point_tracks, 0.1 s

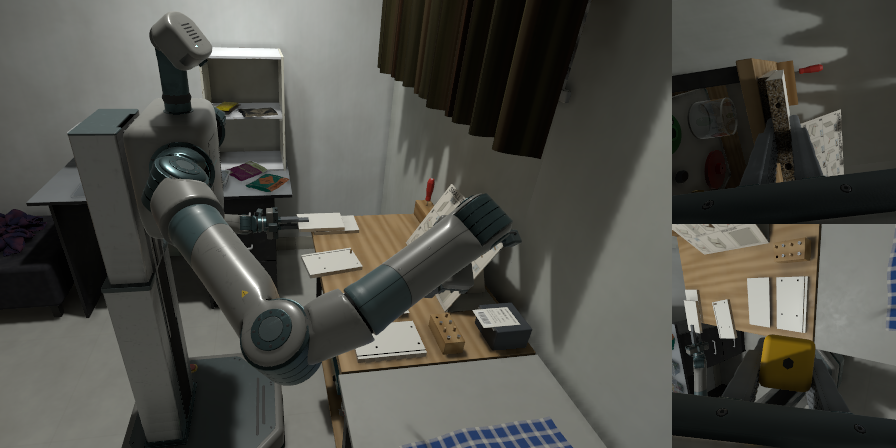R 186 117 853, -12 46 88, -3 88 -46, 42. L -129 -7 1785, 99 -4 16, 5 -87 -49, 16. Base. Camera 909, 4 -87 -50
0: (447.0, 257.4, 0.747)
1: (425.2, 266.0, 0.867)
2: (427.3, 294.7, 0.839)
10: (276.5, 222.4, 1.765)
11: (304.9, 217.8, 1.776)
12: (304.8, 225.0, 1.794)
base: (0.000, 0.000, 0.000)

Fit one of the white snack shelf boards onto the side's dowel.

0: (447.0, 257.0, 0.746)
1: (425.3, 267.9, 0.864)
2: (427.1, 292.0, 0.840)
10: (278.1, 215.7, 1.749)
11: (306.7, 213.1, 1.756)
12: (306.8, 217.1, 1.767)
